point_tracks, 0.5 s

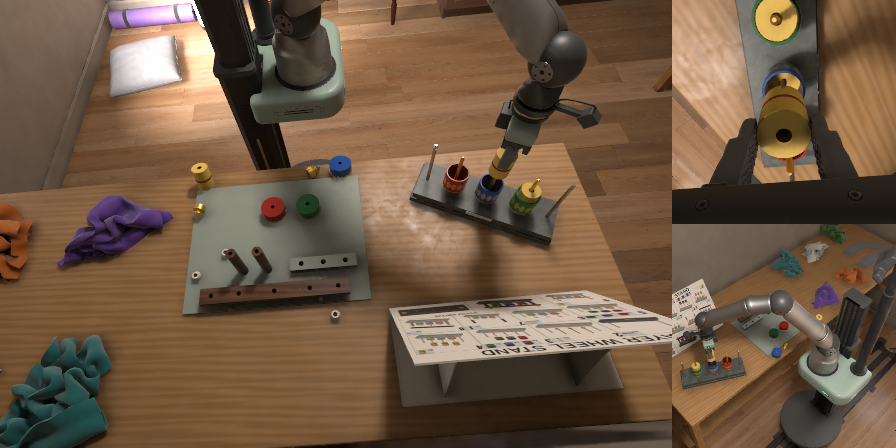R 341 -139 771, 6 47 88, -41 82 -40, 40. Base. Camera 833, -6 -47 -88
0: (529.2, 109.6, 0.665)
1: (509.8, 142.4, 0.783)
2: (502.8, 164.8, 0.758)
base: (0.000, 0.000, 0.000)

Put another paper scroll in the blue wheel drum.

0: (515.9, 134.7, 0.721)
1: (499.5, 162.8, 0.838)
2: (493.4, 182.0, 0.816)
